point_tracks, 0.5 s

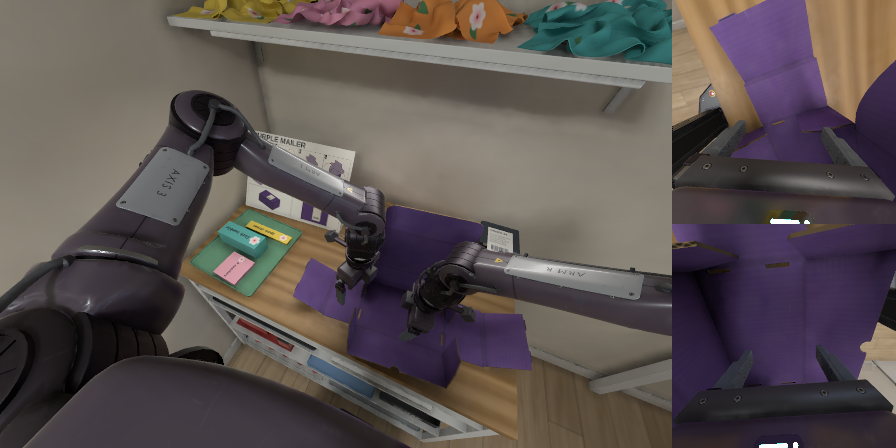R 189 252 667, -16 62 77, -31 71 -64, 90. L 54 167 679, -2 69 72, 68 -52 51, 108. Base. Camera 724, 0 -67 -74
0: (425.4, 300.2, 0.575)
1: (408.0, 298.9, 0.702)
2: (402.8, 337.9, 0.632)
10: (358.4, 258.7, 0.592)
11: (369.2, 269.9, 0.712)
12: (338.8, 300.5, 0.647)
base: (0.000, 0.000, 0.000)

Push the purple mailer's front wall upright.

0: (411.5, 335.4, 0.529)
1: (384.1, 322.9, 0.654)
2: (375.8, 366.4, 0.586)
10: (358.6, 260.0, 0.603)
11: (368.1, 272.5, 0.723)
12: (337.7, 302.1, 0.652)
base: (0.000, 0.000, -0.001)
